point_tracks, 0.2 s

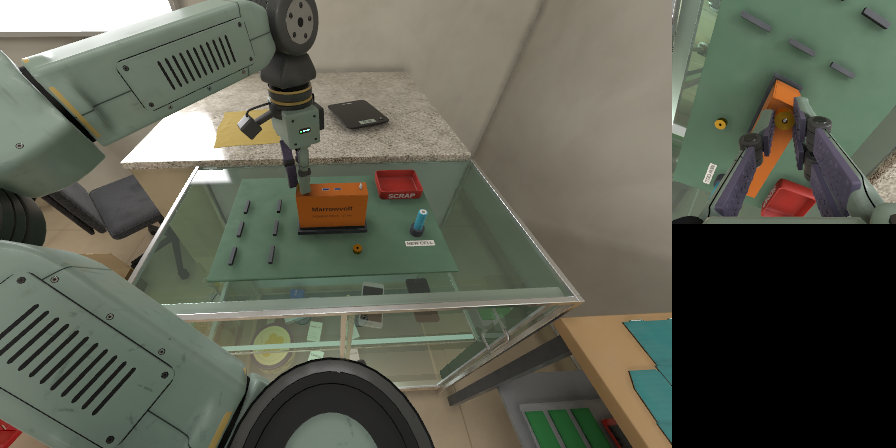R -67 -84 484, 0 68 73, -49 -64 60, 18. Base. Head -3 47. Camera 433, 0 -69 -73
0: (293.0, 119.0, 0.396)
1: (304.6, 185.3, 0.473)
2: (296.7, 174.9, 0.495)
base: (0.000, 0.000, 0.000)
head: (-0.045, 0.813)

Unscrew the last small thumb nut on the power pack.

0: (292.8, 119.0, 0.396)
1: (303.6, 188.1, 0.467)
2: (297.5, 172.4, 0.501)
head: (-0.046, 0.811)
